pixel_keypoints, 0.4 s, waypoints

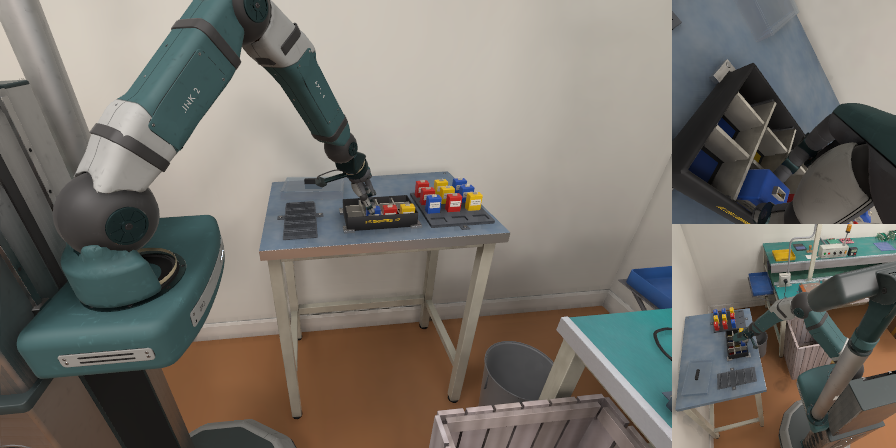R 101 -49 969, 41 84 34, 16 -44 88, 13, tips 16 26 124, 16 64 125, 7 45 64. Base. Camera 497, -3 -87 -49

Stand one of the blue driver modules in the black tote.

R518415500534476500535469500t499499500i500502500m500500500 B500500500
